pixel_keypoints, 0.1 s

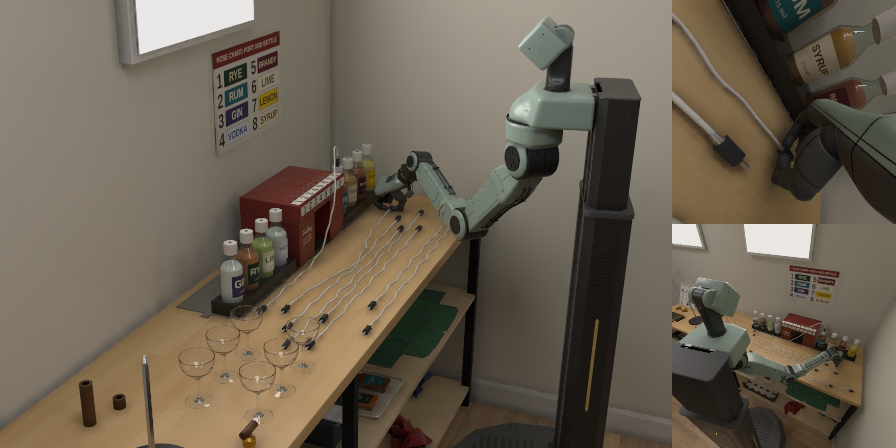R 189 -48 3204, 16 69 70, -93 -14 35, 2, tips 23 40 127, 24 71 129, 8 52 84, -14 48 75. Base. Camera 1125, 0 -93 -37

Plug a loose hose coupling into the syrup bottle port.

R549442500555479501552478500t501509496i502490497m500500496r500500497 B500500500
